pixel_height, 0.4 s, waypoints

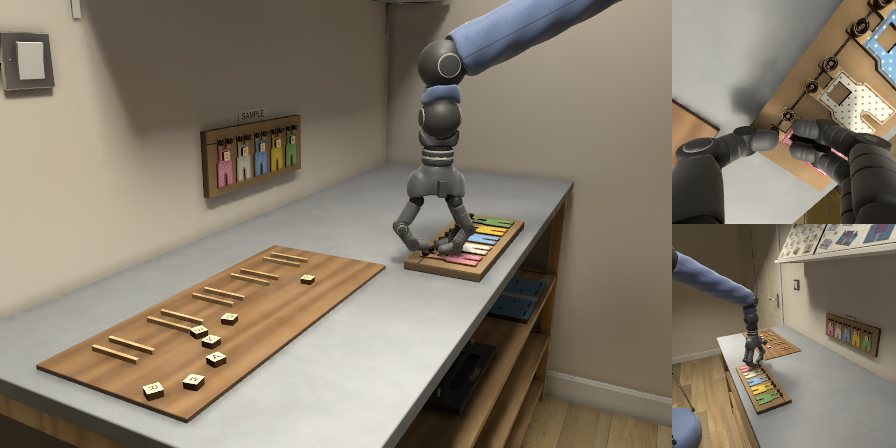R 193 390 1139, 0 100 0, 99 0 11, 13, tips 0 -17 155, 15 18 161, -15 18 160. Base. Camera 418, 0 28 96, 100 -1 0

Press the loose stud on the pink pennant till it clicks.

R433248033500500499504t500496506i500501500m500500500 B500500500
